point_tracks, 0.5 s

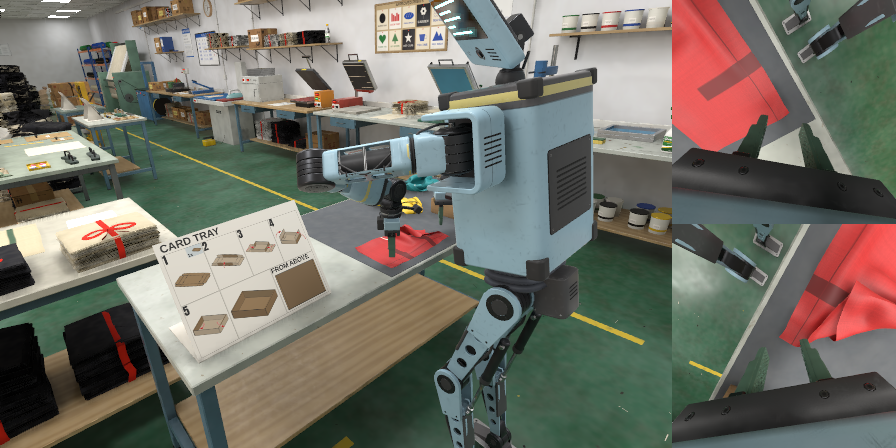R 418 -10 1510, 5 92 40, -100 1 9, 44. L 181 83 1319, 6 92 39, -8 40 -91, 44. Base. Camera 1474, -5 -92 -40
0: (449.5, 189.6, 1.462)
1: (456.2, 220.1, 1.507)
2: (438.6, 220.3, 1.513)
10: (390.4, 214.4, 1.272)
11: (391.1, 253.2, 1.289)
12: (390.3, 244.2, 1.348)
base: (0.000, 0.000, 0.000)

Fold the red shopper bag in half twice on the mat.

0: (450.1, 203.2, 1.482)
1: (455.6, 233.0, 1.529)
2: (438.4, 232.9, 1.533)
10: (390.5, 230.5, 1.286)
11: (391.2, 268.5, 1.306)
12: (390.4, 258.6, 1.364)
